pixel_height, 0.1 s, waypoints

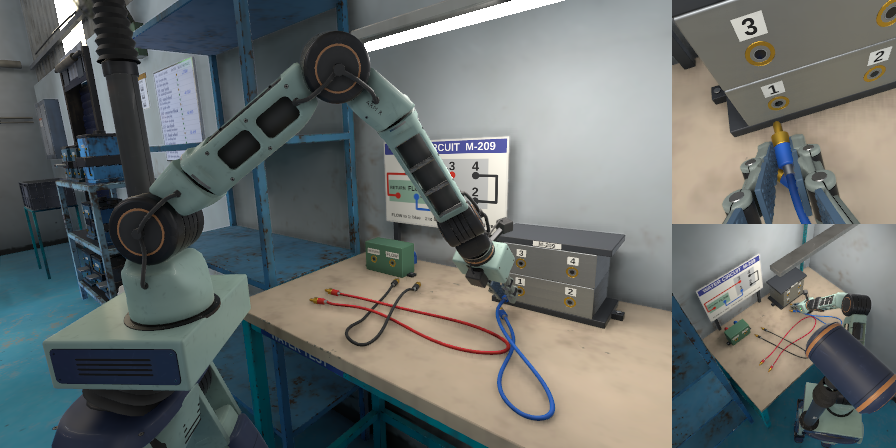R 359 366 809, 52 71 48, 68 0 -74, 15. Camera 426, -1 22 98, 100 6 0

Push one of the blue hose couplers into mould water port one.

R506292060500500500485
